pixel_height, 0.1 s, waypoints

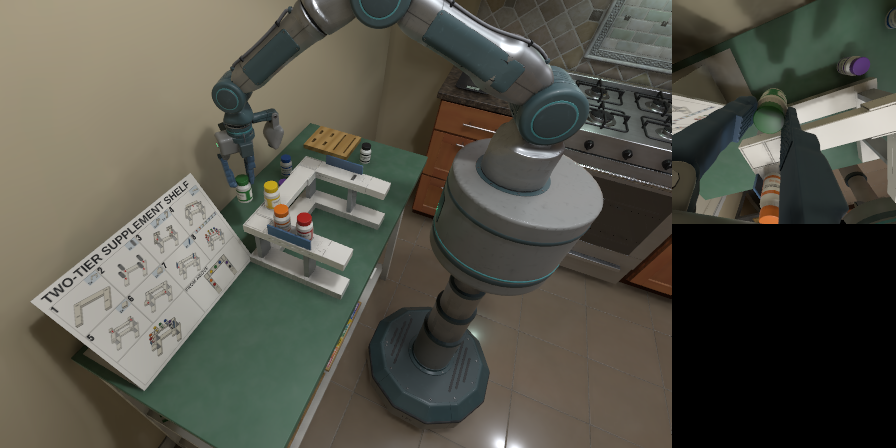R -218 629 767, 0 100 0, 88 0 48, 34. Base. Camera 844, 3 72 69, 100 -4 0

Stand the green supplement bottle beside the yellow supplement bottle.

R252172233500520500491 B500500500
